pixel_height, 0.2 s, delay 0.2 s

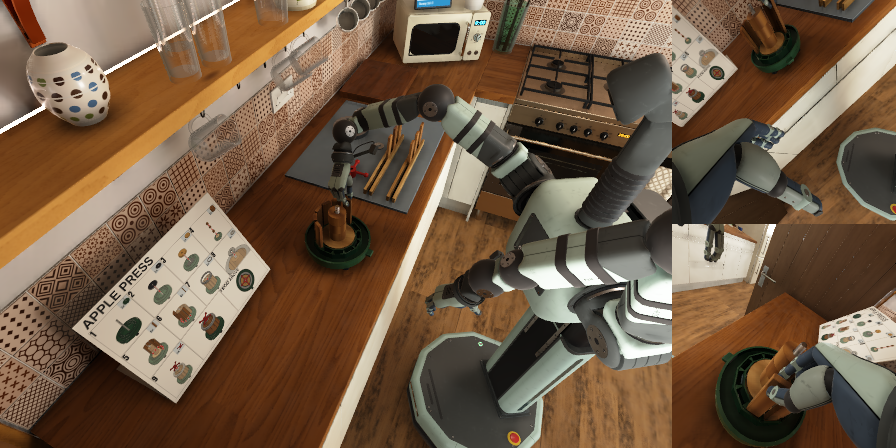R 28 790 787, 26 95 -17, -49 -2 -87, 1, tips 13 29 104, 13 47 105, 6 38 53, -9 36 47. L 269 781 428, 40 92 -2, 84 -37 -40, 81, tips 13 10 103, 18 -89 104, 3 -89 105, -11 -90 102. Base. Camera 941, -1 75 66, 100 1 0

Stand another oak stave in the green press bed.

R347203141500500500499t501508497i501492497m500500500r500500500 L454307161500500500500 B500500500
